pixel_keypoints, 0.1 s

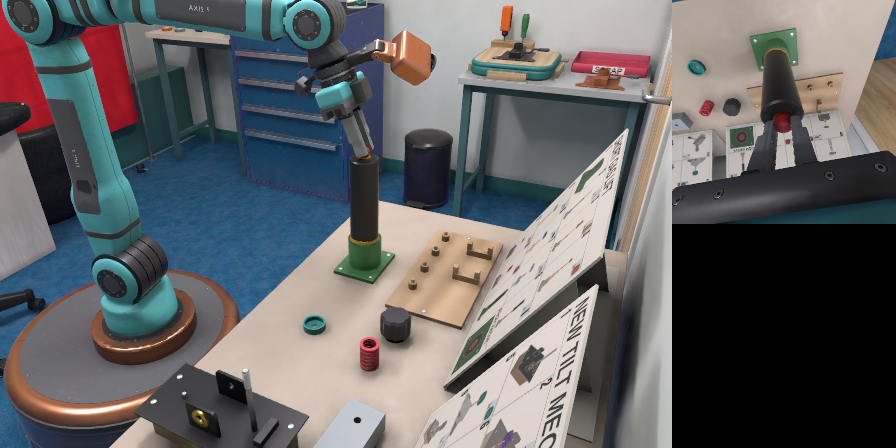R 49 -137 950, 36 87 33, 41 -46 79, 18. Camera 606, -3 -87 -50

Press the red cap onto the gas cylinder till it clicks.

R503296506524396513529389498
